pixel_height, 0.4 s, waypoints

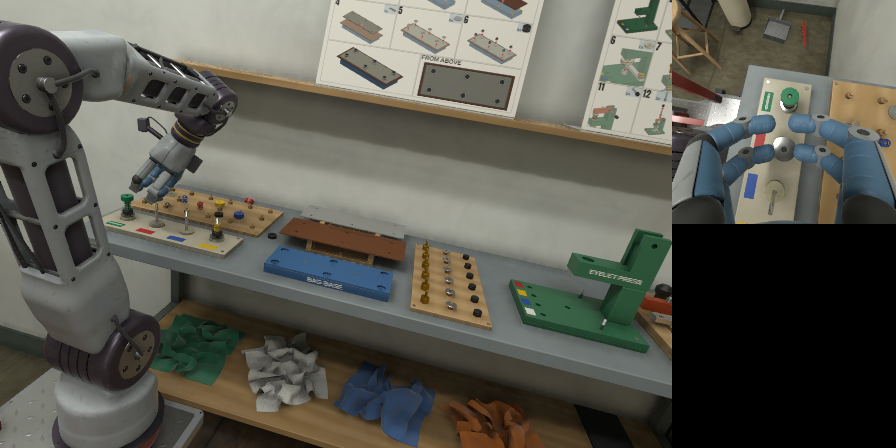R -355 310 809, -51 86 2, 3 0 100, 12, tips 18 -15 129, 18 12 128, -18 18 130, -18 -18 130. Base. Camera 379, 6 36 93, 99 -15 0

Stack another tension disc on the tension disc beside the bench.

R146196065499500500500t500500500i500500500m500495498r500505498 B500500500
